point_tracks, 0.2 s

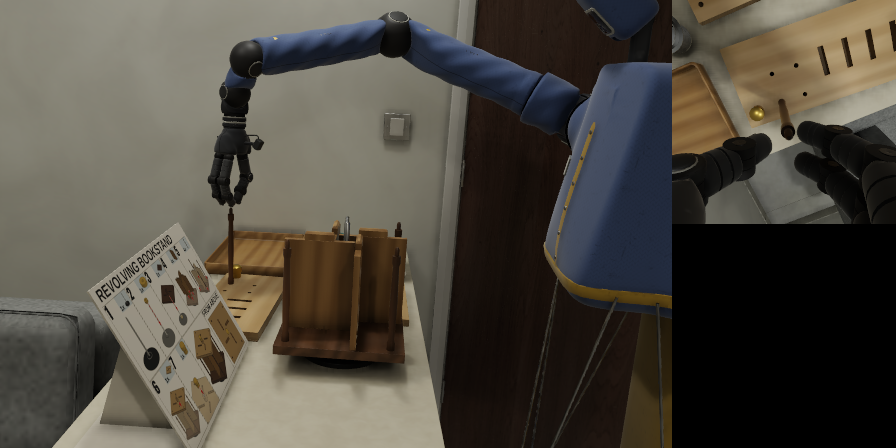R -267 -71 1605, -7 98 19, -48 14 -87, 21, tips 0 -22 176, 15 21 178, -15 21 178. Base. Camera 581, 4 -97 -24
0: (232.8, 149.0, 1.582)
1: (236.2, 194.8, 1.623)
2: (226.3, 196.4, 1.587)
3: (0.000, -0.022, 0.176)
4: (0.015, 0.021, 0.178)
5: (-0.015, 0.021, 0.178)
base: (0.000, 0.000, 0.000)

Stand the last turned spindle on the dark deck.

0: (232.7, 152.9, 1.584)
1: (236.2, 198.7, 1.623)
2: (226.3, 200.3, 1.588)
